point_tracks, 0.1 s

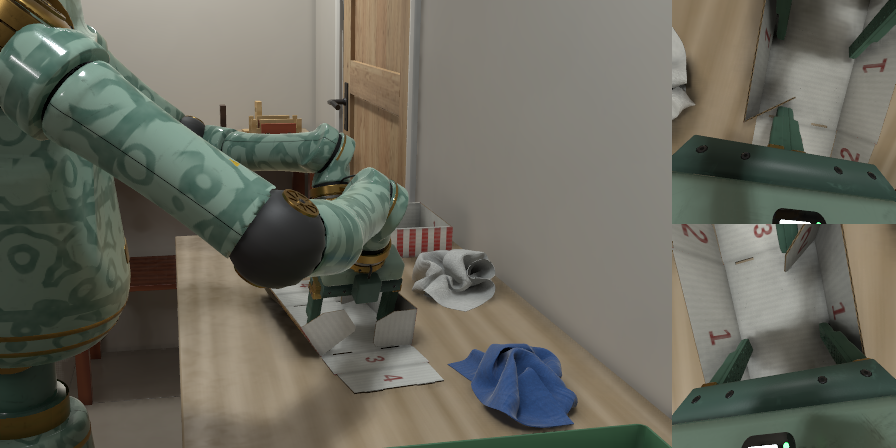R 17 137 1180, -14 78 61, 95 -7 31, 94. L 9 94 1289, 11 99 -11, -95 7 -30, 0. Base. Camera 443, 1 -97 -25
0: (360.5, 256.0, 1.106)
1: (308.2, 324.5, 1.162)
2: (384.7, 315.7, 1.197)
10: (332.4, 207.1, 1.302)
11: (334.4, 284.5, 1.286)
12: (346.8, 283.3, 1.292)
base: (0.000, 0.000, 0.000)

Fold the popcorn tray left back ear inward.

0: (360.4, 260.7, 1.109)
1: (308.0, 328.9, 1.165)
2: (384.4, 320.2, 1.200)
10: (346.3, 209.7, 1.288)
11: (348.4, 288.0, 1.271)
12: (360.8, 286.8, 1.277)
